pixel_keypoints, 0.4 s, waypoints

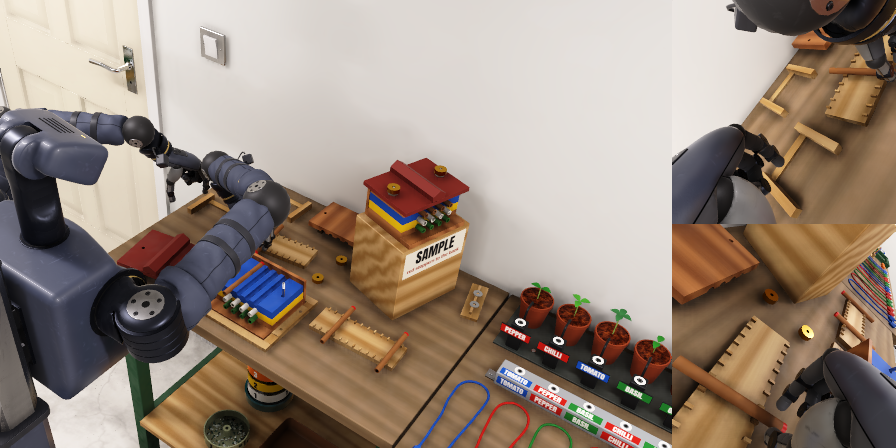R -189 48 1756, -7 79 61, 88 33 -33, 9, tips 15 30 124, 15 64 125, 7 44 74, -10 40 66, -21 39 59. L -369 -77 1806, -6 79 61, -86 26 -44, 48, tips 15 -4 124, 15 -89 125, 7 -44 74, -10 -40 66, -21 -39 60. Base. Camera 1153, 7 -79 -61

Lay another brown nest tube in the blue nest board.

R423473503418530502426534504t500504500i500495500m500500500r500500500l500500500 L350392500t500500500i500500499m500500500r500500500l500500500 B500500500
